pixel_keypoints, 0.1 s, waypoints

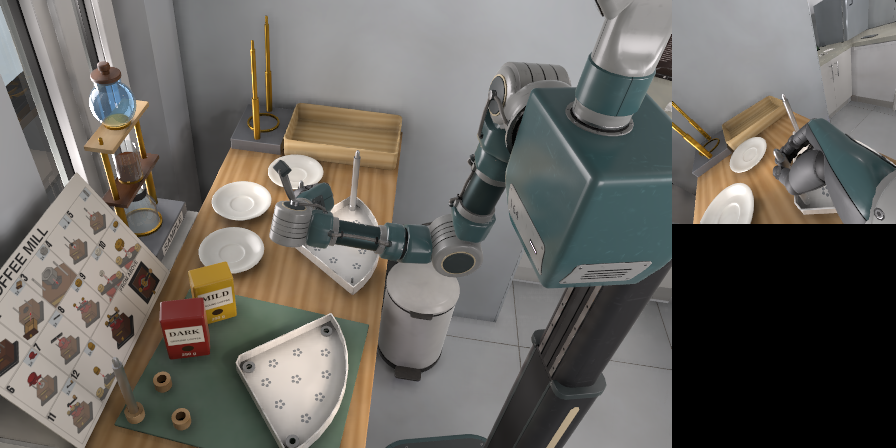R -77 -70 1284, -42 -13 90, 88 -30 37, 3, tips 15 35 123, 19 50 124, 5 56 125, -13 53 122, -27 51 109. Base. Camera 993, 5 -73 -69

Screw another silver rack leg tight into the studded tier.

R482463498461456502469453500t504536481i500483492m500489494r502490495l500500500 B500500500
